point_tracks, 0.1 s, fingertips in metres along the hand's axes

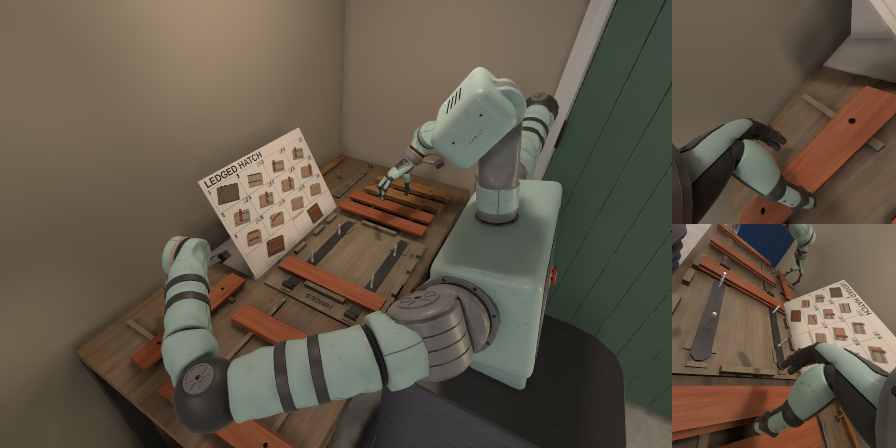R 183 -92 1112, -1 80 60, -95 18 -26, 70, tips 12 -2 104, 18 80 105, 3 81 105. L -342 181 828, 9 84 54, 84 23 -49, 70, tips 13 2 105, 18 -80 106, 3 -81 105. Base. Camera 713, 1 -80 -60
0: (398.1, 158.9, 1.040)
1: (406.6, 191.5, 1.124)
2: (380.5, 196.0, 1.101)
3 thumb: (0.012, -0.002, 0.104)
4 index: (0.018, 0.080, 0.105)
5 middle: (0.003, 0.081, 0.105)
10: (170.9, 260.8, 0.763)
11: (201.0, 307.5, 0.806)
12: (176.3, 294.6, 0.850)
13 thumb: (0.013, 0.002, 0.105)
14 index: (0.018, -0.080, 0.106)
15 middle: (0.003, -0.081, 0.105)
base: (0.000, 0.000, 0.000)

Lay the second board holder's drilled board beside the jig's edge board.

5 middle: (0.003, 0.080, 0.105)
10: (172.1, 263.8, 0.768)
11: (202.0, 309.9, 0.811)
12: (177.4, 297.0, 0.855)
14 index: (0.018, -0.081, 0.106)
